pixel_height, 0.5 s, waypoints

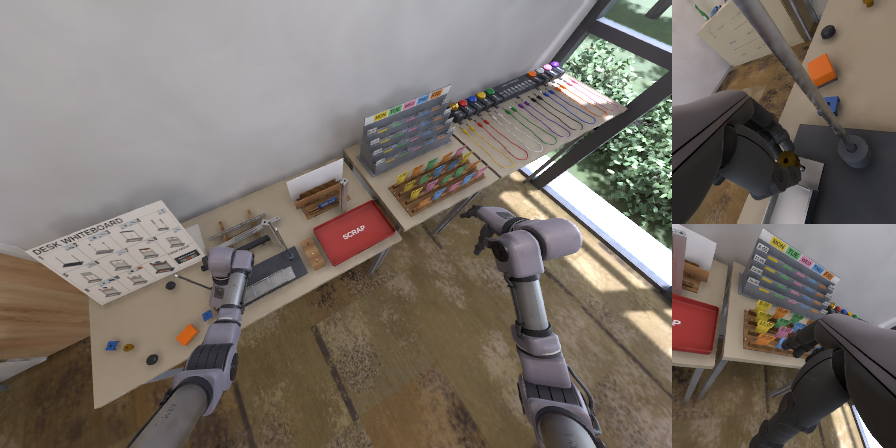R 400 599 277, 0 100 0, 0 0 100, 96, tips 15 -12 123, 26 105 124, 5 106 125, -16 106 122, -40 102 103. L -407 886 128, 1 100 -1, 28 1 96, 16, tips 16 -31 124, 22 -62 125, 5 -62 124, -12 -43 56, -28 -40 51. Base. Head 0 63. Camera 950, 0 89 45, 100 0 0

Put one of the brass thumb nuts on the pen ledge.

R471231352t500500500 L227300063499500501485t501474490i499513496m500514494r500500500l500500500
